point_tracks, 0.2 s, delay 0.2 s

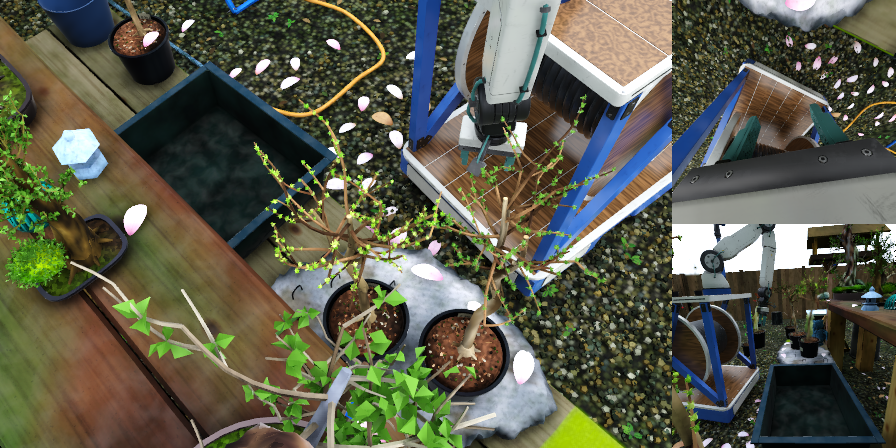R 292 -123 1169, 13 35 93, -97 -16 20, 70. Camera 1276, -6 -50 -86
0: (492.4, 129.5, 1.058)
1: (509.1, 163.2, 1.160)
2: (462.0, 156.6, 1.178)

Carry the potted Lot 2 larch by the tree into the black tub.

0: (473.4, 145.9, 1.077)
1: (489.9, 191.5, 1.165)
2: (446.2, 176.3, 1.194)
